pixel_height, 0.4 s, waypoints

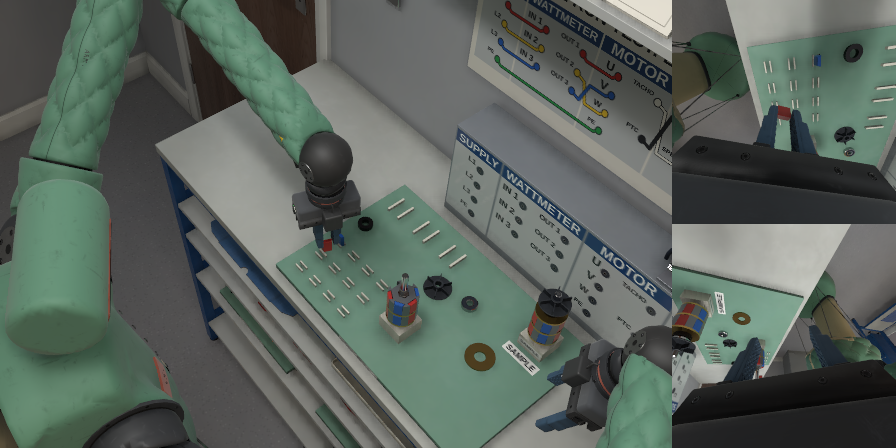R 311 1035 493, -42 89 17, -38 0 -93, 68. L -21 1107 848, 0 100 0, 95 0 30, 18. Camera 1246, 0 78 62, 100 0 0

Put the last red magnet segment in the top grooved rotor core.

R550400211500500500500 L351239164500400500498
